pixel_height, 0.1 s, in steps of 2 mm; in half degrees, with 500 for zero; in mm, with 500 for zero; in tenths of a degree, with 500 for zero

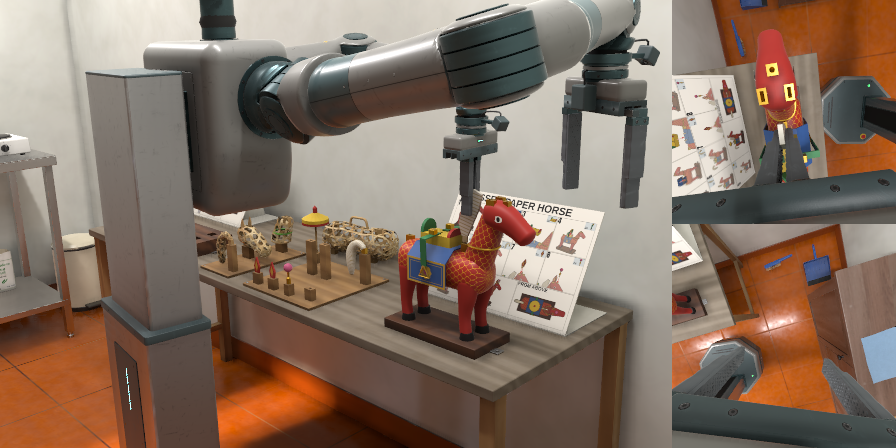R 386 254 1086, 0 100 0, 31 0 -95, 128. L 274 395 1551, -1 100 1, -74 0 -67, 6. Base. Camera 1427, -1 26 97, 100 4 0

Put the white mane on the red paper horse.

R597189586500500500500 L468212511500500500501
